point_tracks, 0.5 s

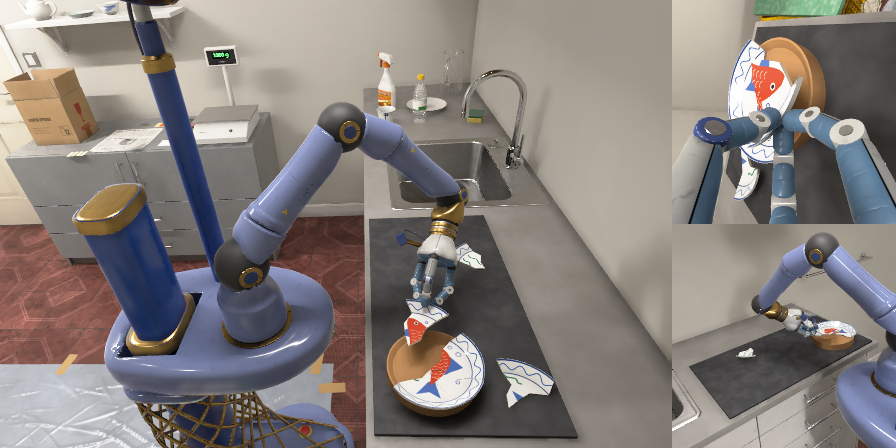R 195 168 894, -29 92 -26, 31 35 88, 2, tips 0 -12 146, 7 4 145, -7 3 145. Base. Camera 767, -7 -82 -57
0: (438.0, 248.7, 0.926)
1: (424.9, 299.9, 0.885)
2: (426.1, 301.7, 0.904)
3: (0.000, -0.012, 0.146)
4: (0.007, 0.004, 0.145)
5: (-0.007, 0.003, 0.145)
base: (0.000, 0.000, 0.000)

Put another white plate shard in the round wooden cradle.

0: (435.8, 261.0, 0.948)
1: (431.0, 312.9, 0.900)
2: (431.2, 314.3, 0.918)
3: (0.000, -0.002, 0.141)
4: (0.004, -0.002, 0.142)
5: (-0.005, -0.002, 0.143)
